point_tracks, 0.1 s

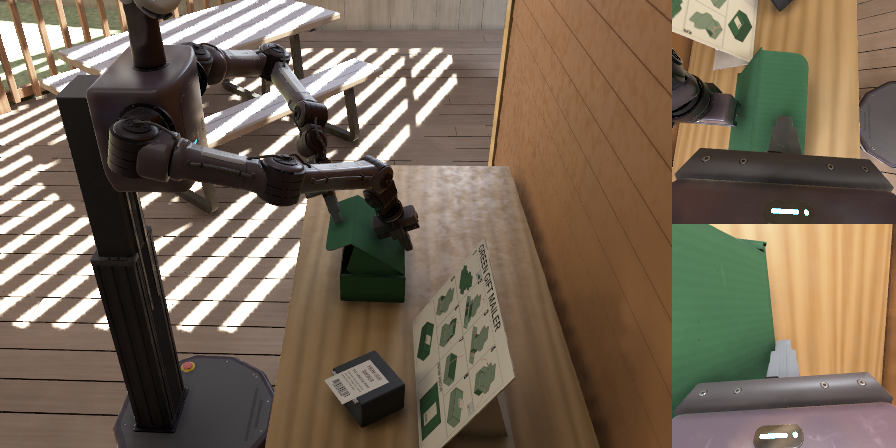R 192 57 1795, 40 64 65, 92 -29 -28, 0. L 3 -15 1763, 33 95 1, -90 31 30, 0. Base. Camera 1950, -2 -83 -56
0: (391.5, 215.0, 1.717)
1: (403.4, 245.3, 1.798)
2: (410.5, 243.3, 1.792)
10: (321.3, 173.8, 1.761)
11: (332.8, 218.3, 1.766)
12: (339.7, 216.0, 1.760)
base: (0.000, 0.000, 0.000)

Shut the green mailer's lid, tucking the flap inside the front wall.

0: (391.6, 215.5, 1.716)
1: (403.1, 245.8, 1.798)
2: (411.2, 243.4, 1.792)
10: (318.5, 178.0, 1.769)
11: (334.4, 221.0, 1.770)
12: (340.8, 217.9, 1.763)
